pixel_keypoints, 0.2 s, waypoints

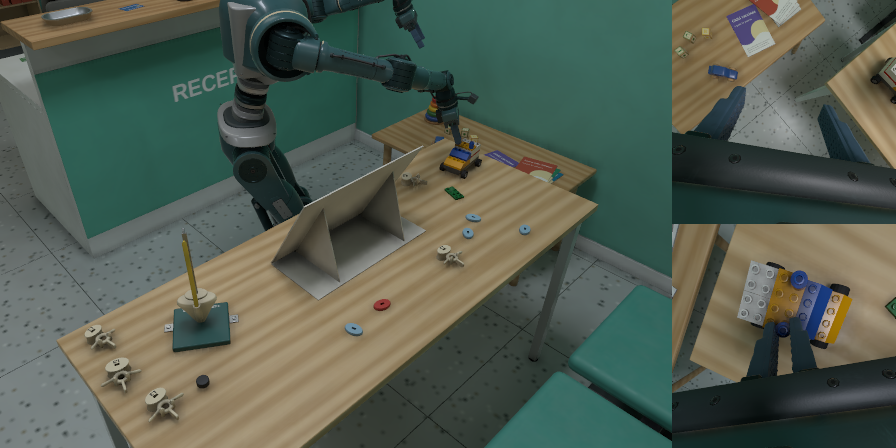R 405 -285 1909, 35 78 51, -15 59 -80, 14. L 309 -668 2087, 52 73 44, -14 58 -80, 78. Base. Camera 1006, 0 -80 -59

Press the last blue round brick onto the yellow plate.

R611324500620370498620374503 L568182500 B500500500
